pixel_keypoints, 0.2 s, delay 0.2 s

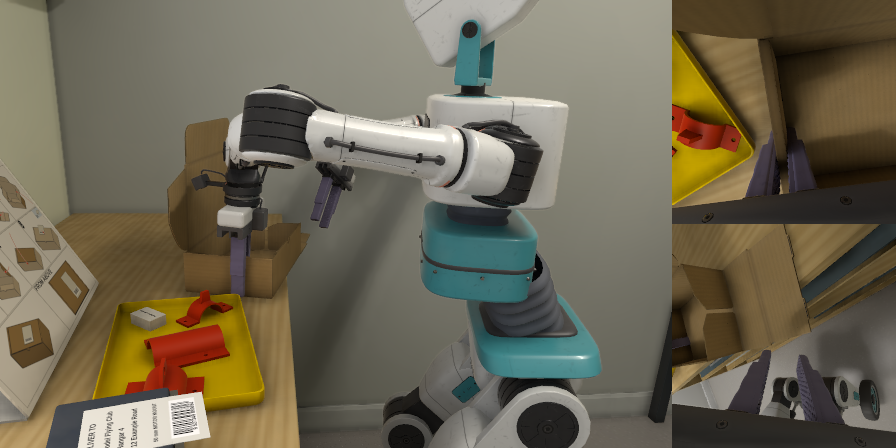R -41 -11 1335, -29 91 -31, 46 41 79, 35. L -183 121 973, -8 96 28, 14 -27 95, 9. Base. Camera 1201, 3 -96 -27

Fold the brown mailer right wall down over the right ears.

R502478530484530528493543528 L405507501406592498401599504 B500500500
